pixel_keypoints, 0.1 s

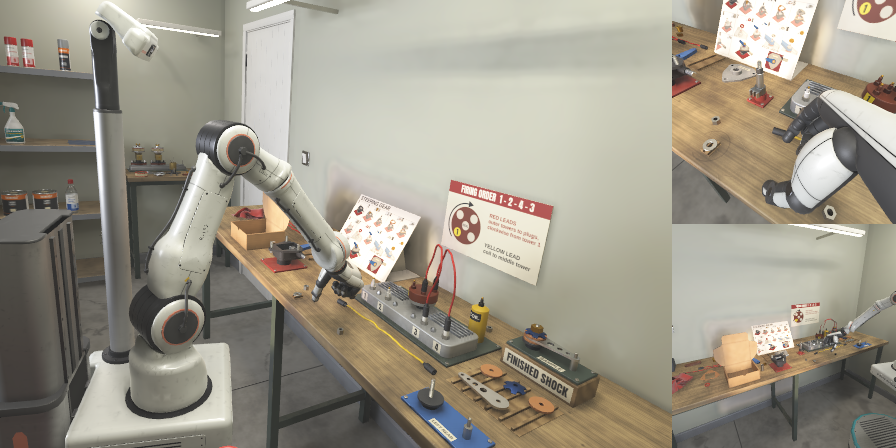R -28 223 1391, -39 72 57, 73 -14 67, 45, tips 22 21 176, 21 112 176, 9 62 105, -14 57 94, -30 56 84. Base. Camera 681, 8 -96 -27

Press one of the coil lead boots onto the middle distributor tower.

R505565500484605502497599498t500500500i500499500m500500500r500500500l500500500
